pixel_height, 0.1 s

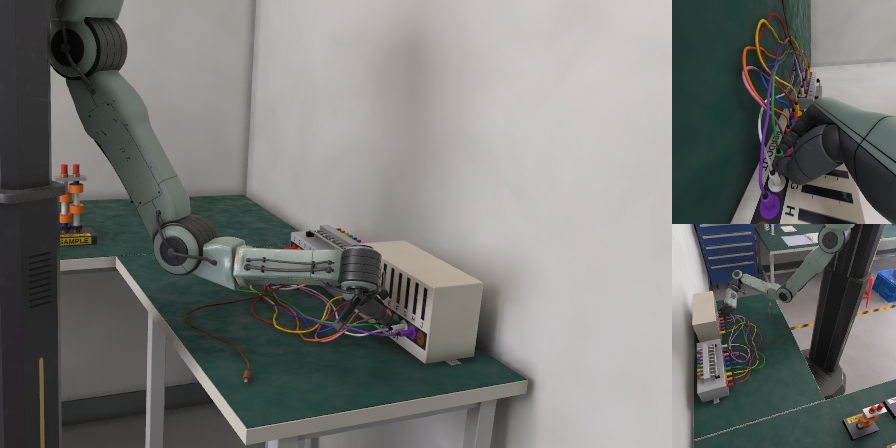R 150 611 1571, 62 68 38, -49 -4 87, 0, tips 20 44 148, 22 69 150, 9 54 76, -13 52 67. Base. Camera 663, 2 26 97, 100 -8 0

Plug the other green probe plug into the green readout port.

R389319052500500499500t504531486i505469485m500500499r500500500 B500500500
